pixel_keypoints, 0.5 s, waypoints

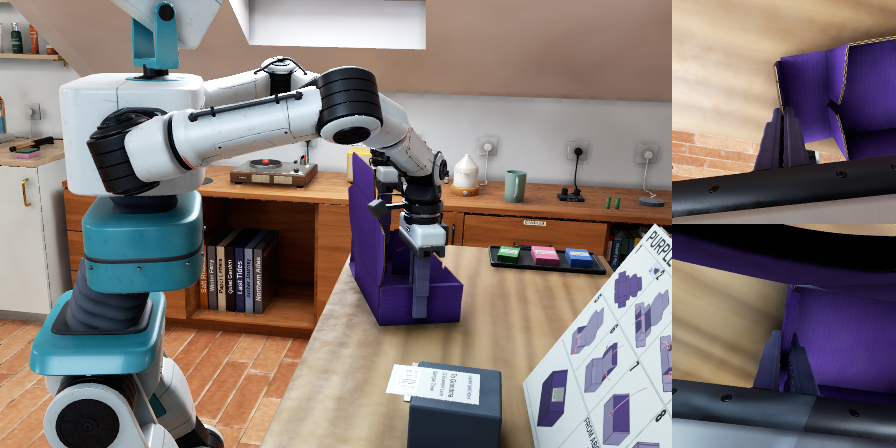R 148 153 1212, -1 96 27, -16 -27 95, 9. L 104 30 1491, -2 96 27, 16 27 -95, 2. Base. Camera 1350, 2 -96 -28

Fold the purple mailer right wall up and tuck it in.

R583542503582639506578631501 L554408466552492469550489465 B500500500
